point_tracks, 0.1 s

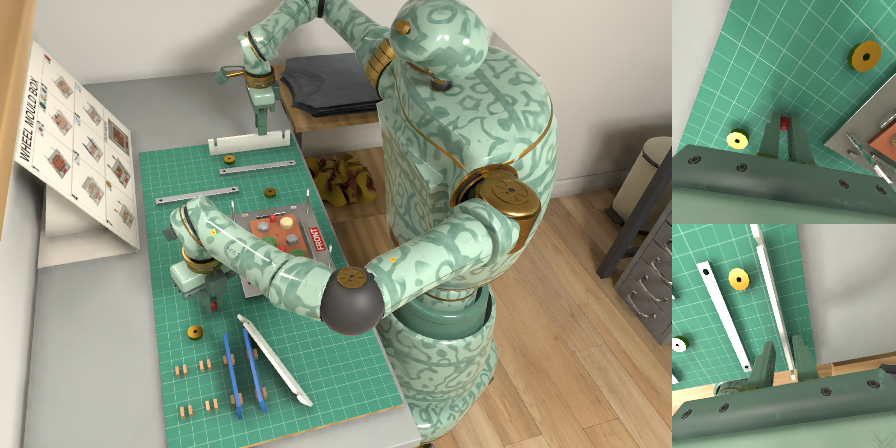R -181 -236 1350, -6 71 70, -30 -68 67, 24. L -229 147 1031, -6 71 70, 79 -39 47, 12. Base. Camera 867, 6 -71 -70
0: (258.3, 81.3, 1.266)
1: (261.9, 130.5, 1.335)
2: (258.2, 120.2, 1.364)
10: (204.3, 259.7, 0.946)
11: (218.5, 298.7, 1.038)
12: (203.2, 306.5, 1.024)
base: (0.000, 0.000, 0.000)

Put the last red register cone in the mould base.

0: (258.3, 81.3, 1.266)
1: (261.9, 130.5, 1.335)
2: (258.1, 120.3, 1.364)
10: (204.5, 260.2, 0.946)
11: (215.9, 300.6, 1.035)
12: (206.2, 305.6, 1.026)
